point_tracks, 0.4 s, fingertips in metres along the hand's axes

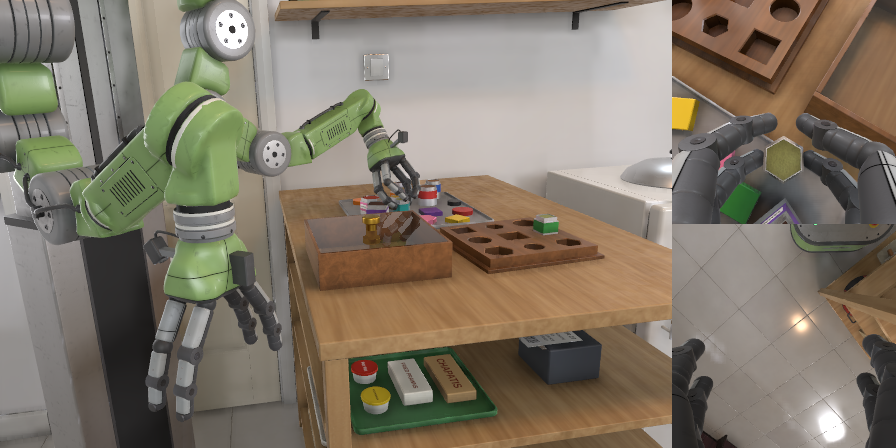R -124 154 582, 4 96 27, 49 -25 83, 126, tips 18 -74 147, 18 74 147, -18 74 147, -18 -74 147. L 164 -61 1276, 40 89 -21, -77 20 -61, 14, tips 18 17 145, 18 -14 144, -18 -24 147, -18 24 147. Base. Camera 1226, -4 -96 -27
0: (208.9, 260.4, 0.550)
1: (170.2, 400.3, 0.521)
2: (261.2, 336.1, 0.643)
3 thumb: (0.018, -0.074, 0.147)
4 index: (0.018, 0.074, 0.147)
5 middle: (-0.018, 0.074, 0.147)
6 ring: (-0.018, -0.074, 0.147)
10: (382.8, 153.7, 1.301)
11: (398.9, 198.6, 1.266)
12: (408.9, 196.0, 1.287)
13 thumb: (0.018, 0.017, 0.145)
14 index: (0.018, -0.014, 0.144)
15 middle: (-0.018, -0.024, 0.147)
16 ring: (-0.018, 0.024, 0.147)
base: (0.000, 0.000, 0.000)

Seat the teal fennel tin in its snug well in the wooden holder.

0: (209.2, 260.5, 0.550)
1: (170.6, 400.5, 0.521)
2: (261.5, 336.1, 0.643)
10: (419.4, 141.5, 1.262)
11: (436.2, 187.8, 1.223)
12: (448.9, 184.4, 1.252)
13 thumb: (0.018, 0.022, 0.147)
14 index: (0.018, -0.021, 0.147)
15 middle: (-0.018, -0.018, 0.147)
16 ring: (-0.018, 0.019, 0.147)
